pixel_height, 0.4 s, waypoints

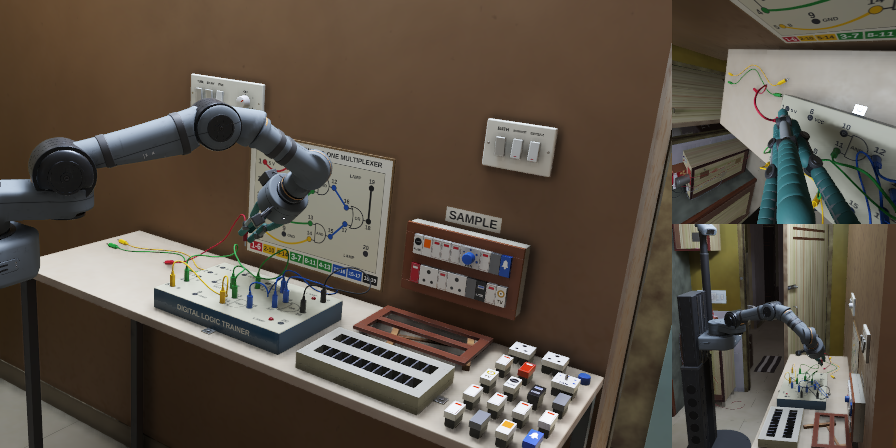R -169 522 1656, -48 68 56, 87 28 42, 15. Base. Camera 682, 2 28 96, 100 -7 0

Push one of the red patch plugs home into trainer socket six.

R250253108503500504485 B500500500
